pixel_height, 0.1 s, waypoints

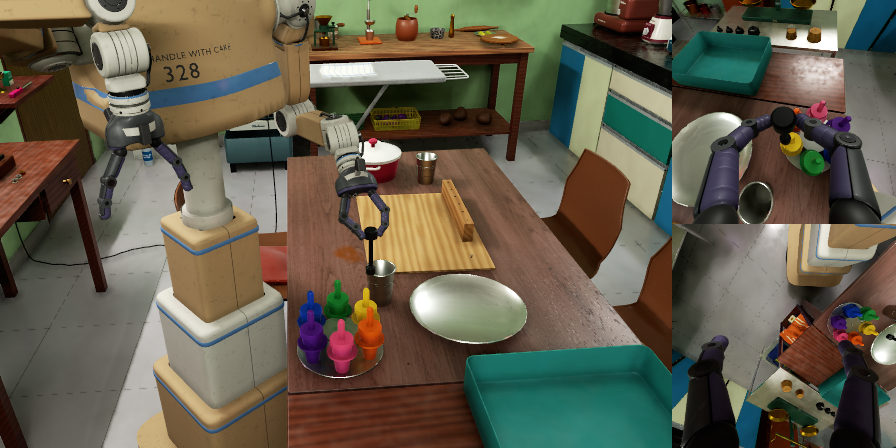R -322 420 882, 0 100 0, 74 0 68, 126, tips 0 -74 146, 0 74 147. L 59 613 1093, 24 62 -75, -96 0 -30, 23, tips 0 20 145, 0 -20 146. Base. Camera 882, -1 48 88, 100 2 0

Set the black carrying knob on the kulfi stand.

R147195462500500500500 L341237279500517501486t500488495i500519493 B501500500
